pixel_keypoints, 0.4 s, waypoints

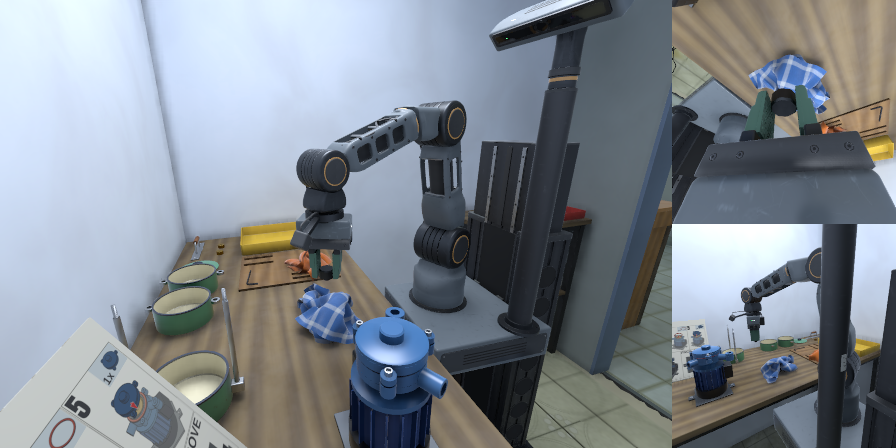R -18 85 575, 3 95 31, -99 -2 15, 29. Base. Camera 445, -2 -95 -30

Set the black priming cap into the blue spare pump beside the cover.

R529480313534586337522589314 B500500500
